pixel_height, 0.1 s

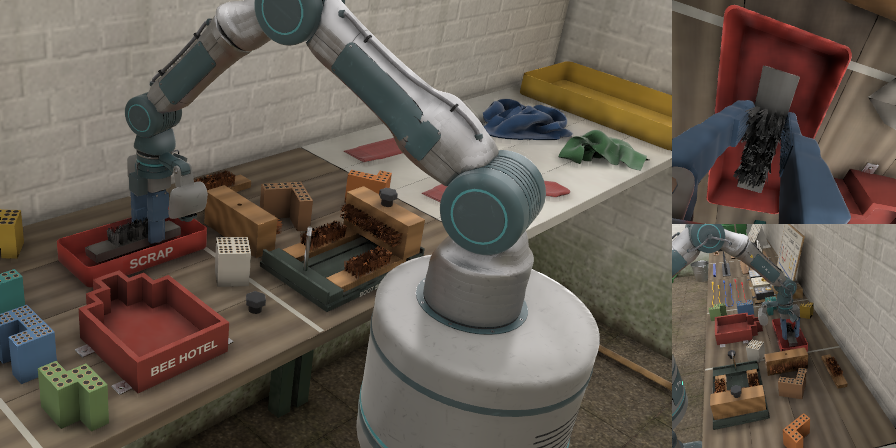R -264 799 1348, 1 100 -1, 69 -1 -72, 38. Base. Camera 843, 5 48 88, 99 -11 0

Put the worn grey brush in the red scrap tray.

R154241026500500500490 B500500500
